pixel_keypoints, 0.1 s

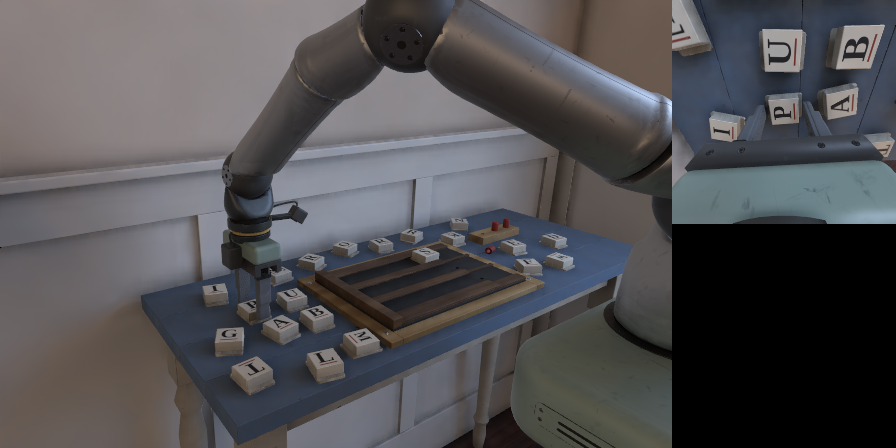R -138 134 834, -1 95 31, 61 25 -75, 54. Base. Camera 1212, 1 -95 -31

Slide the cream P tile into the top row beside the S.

R414516499410609489424625511 B500500500
